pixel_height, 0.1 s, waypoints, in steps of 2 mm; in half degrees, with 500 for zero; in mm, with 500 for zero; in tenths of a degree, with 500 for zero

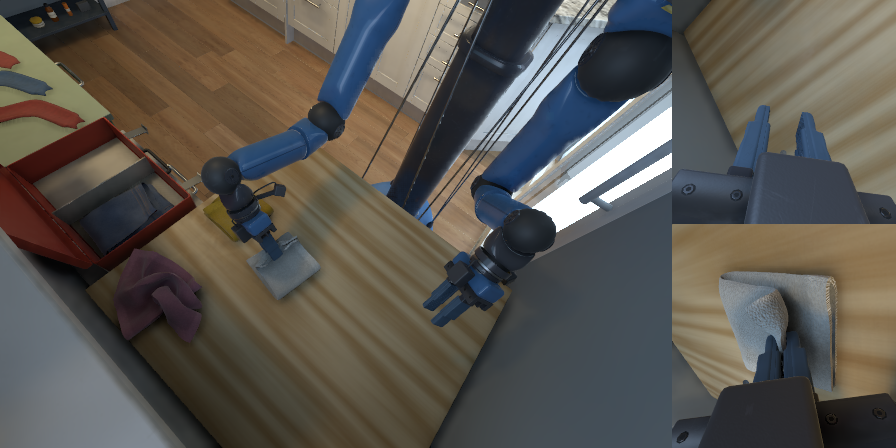R -68 686 273, 44 81 -39, -56 59 58, 7. L 267 574 118, -49 74 -47, -11 48 87, 28. Base. Camera 1483, 11 88 46, 99 -12 0

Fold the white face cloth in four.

R273252398502500501513 L435311455
